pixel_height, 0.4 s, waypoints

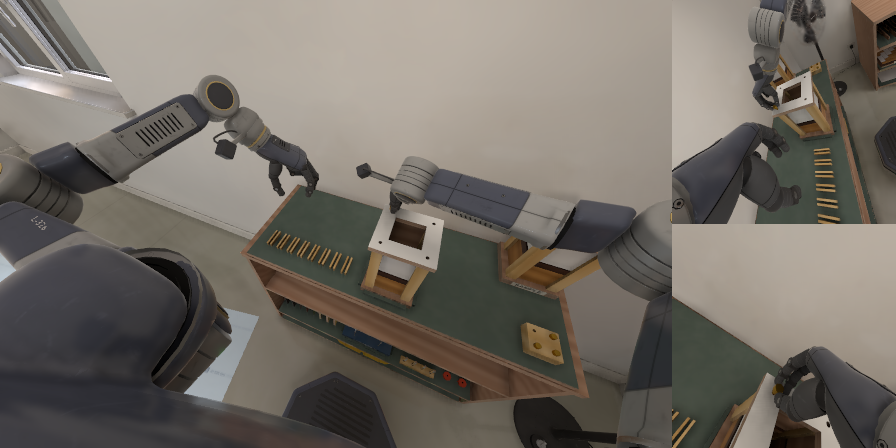R 165 453 446, -4 100 9, 40 -7 91, 4, tips 14 38 124, 25 62 126, 6 54 124, -10 43 56, -22 42 51. L -102 370 422, 0 100 0, -100 0 -7, 50, tips 15 -14 125, 24 -79 126, 6 -79 125, -10 -40 66, -21 -39 59. Base. Camera 753, 0 76 65, 100 0 0

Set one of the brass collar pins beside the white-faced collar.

R393206301497500499509t501495500i500506500m500506500r500500500l500500500 L294190383500500500501t500500500i500500500m500499500r500500500l500500500 B500500500
